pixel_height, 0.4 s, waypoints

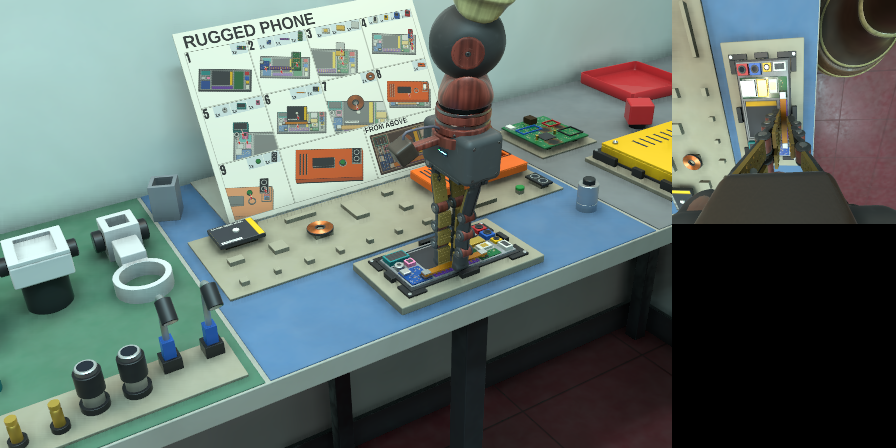R 122 507 824, -2 100 6, 47 6 -88, 9. Camera 545, -3 48 87, 100 6 0

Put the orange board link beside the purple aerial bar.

R454253035495501498499
